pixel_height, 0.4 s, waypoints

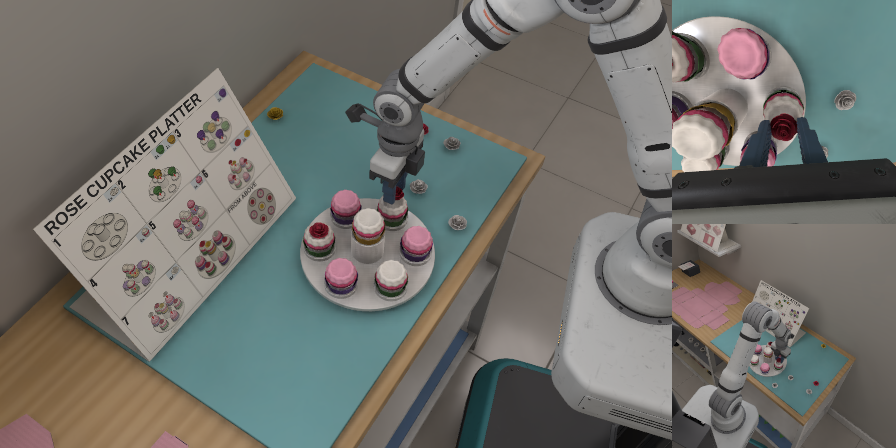R 94 984 815, 1 100 0, 51 0 86, 29. Camera 1096, -1 80 60, 100 1 0

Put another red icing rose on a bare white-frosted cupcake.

R393195093500500500496
